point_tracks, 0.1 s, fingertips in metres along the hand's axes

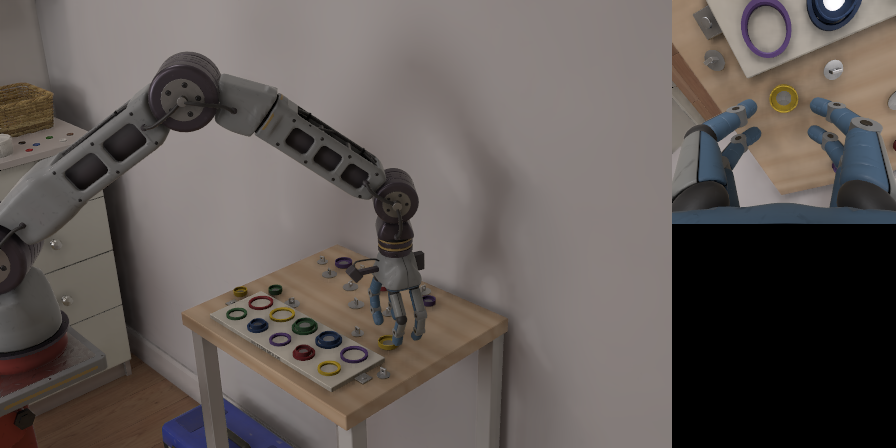R 109 181 1524, 5 91 41, -38 -36 85, 59, tips 18 -37 146, 18 37 147, -18 37 147, -18 -37 146. Base. Camera 1634, -5 -91 -41
0: (394.8, 264.6, 1.474)
1: (406.0, 334.6, 1.490)
2: (386.6, 314.2, 1.557)
3 thumb: (0.018, -0.037, 0.146)
4 index: (0.018, 0.037, 0.147)
5 middle: (-0.018, 0.037, 0.147)
6 ring: (-0.018, -0.037, 0.146)
base: (0.000, 0.000, 0.000)

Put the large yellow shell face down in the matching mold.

0: (394.7, 266.5, 1.475)
1: (405.9, 336.4, 1.492)
2: (386.8, 316.2, 1.558)
3 thumb: (0.018, -0.035, 0.146)
4 index: (0.018, 0.035, 0.147)
5 middle: (-0.018, 0.035, 0.147)
6 ring: (-0.018, -0.035, 0.146)
